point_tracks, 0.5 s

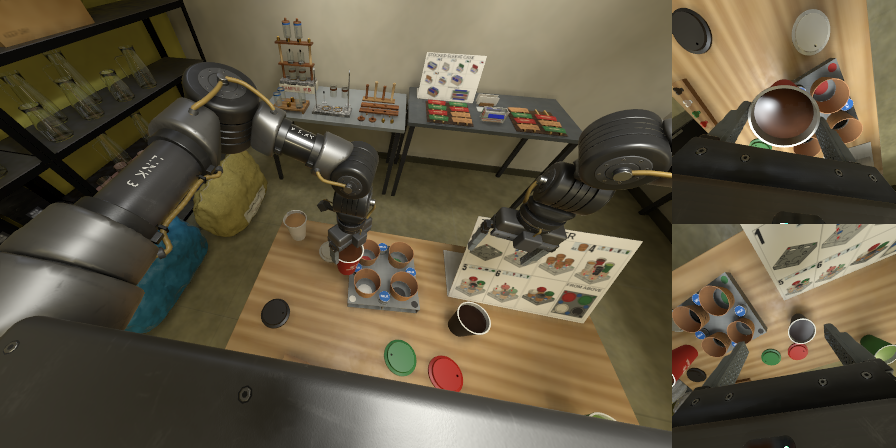R 387 67 535, 0 60 80, 93 28 -22, 106. L 35 74 640, 0 61 79, 77 -50 39, 88. Base. Camera 776, 0 -61 -80
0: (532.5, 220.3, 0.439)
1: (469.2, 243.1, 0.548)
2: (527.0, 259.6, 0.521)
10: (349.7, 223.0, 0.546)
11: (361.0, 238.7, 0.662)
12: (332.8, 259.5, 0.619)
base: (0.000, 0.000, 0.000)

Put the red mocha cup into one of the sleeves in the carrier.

0: (532.7, 220.4, 0.438)
1: (469.3, 243.2, 0.548)
2: (527.1, 259.8, 0.520)
10: (368.1, 208.1, 0.574)
11: (378.6, 230.5, 0.678)
12: (347.9, 238.4, 0.661)
